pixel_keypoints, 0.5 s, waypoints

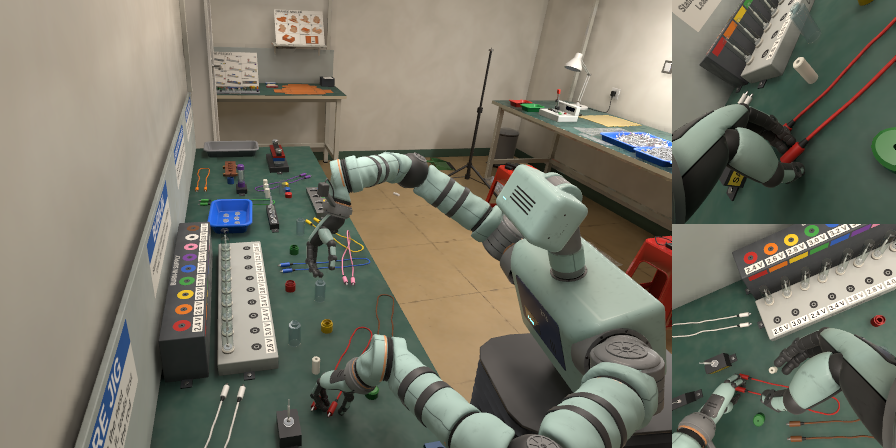R -24 93 945, 15 90 -41, -67 40 63, 30, tips 13 18 104, 20 61 105, 5 61 105. L -5 366 910, -5 89 45, 93 21 -31, 21, tips 12 -23 104, 20 -56 105, 5 -56 105. Base. Camera 747, 5 -89 -45

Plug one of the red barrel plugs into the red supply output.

R480488500496558498479572502t500500500i500501500m500500500 L499704501504776502489768499t500495500i500505500m500505500 B500500500
